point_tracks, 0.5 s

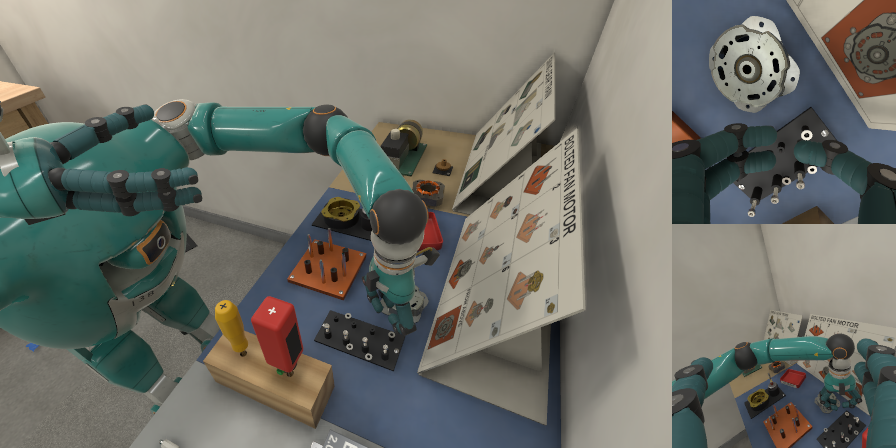R -185 -80 374, 82 -35 46, 56 63 -53, 126, tips 0 -75 146, 12 74 147, -12 74 147. L 91 159 629, 4 72 69, 41 62 -67, 13, tips 0 17 128, 12 -14 130, -12 -14 130. Base. Camera 1387, -6 -75 -66
0: (17.5, 179.8, 0.320)
1: (139.1, 113.5, 0.413)
2: (181.6, 186.8, 0.336)
3: (0.000, -0.075, 0.146)
4: (0.012, 0.074, 0.147)
5: (-0.012, 0.074, 0.147)
10: (391.7, 270.8, 0.546)
11: (392.0, 321.2, 0.618)
12: (382.4, 306.2, 0.640)
13: (0.000, 0.017, 0.128)
14: (0.012, -0.014, 0.130)
15: (-0.012, -0.014, 0.130)
base: (0.000, 0.000, 0.000)

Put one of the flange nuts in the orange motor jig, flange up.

10: (395.9, 275.6, 0.538)
11: (399.0, 327.5, 0.607)
12: (384.7, 313.8, 0.629)
13: (0.000, 0.016, 0.130)
14: (0.012, -0.016, 0.131)
15: (-0.012, -0.016, 0.131)
